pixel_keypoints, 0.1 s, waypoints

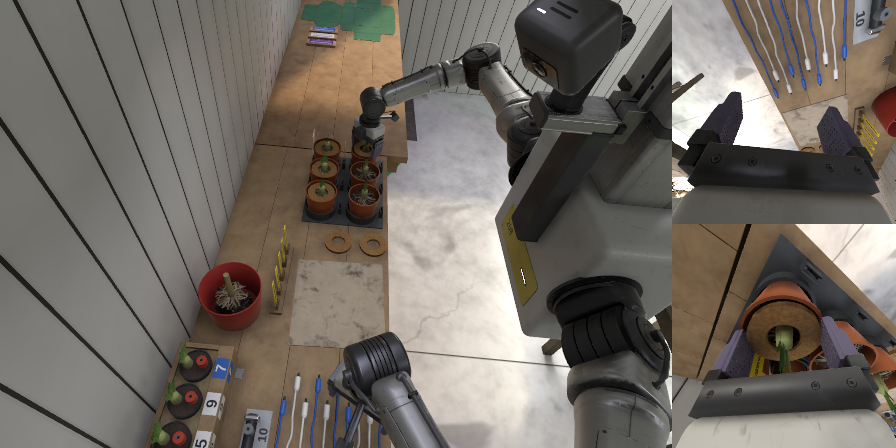R 102 -260 1351, -6 65 76, 65 60 -46, 83. L 45 304 674, -6 65 76, -82 -46 33, 94. Base. Camera 956, 6 -65 -76

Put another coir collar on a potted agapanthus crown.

R533340500518372502540397498 L534728499498735500554796500 B500500500
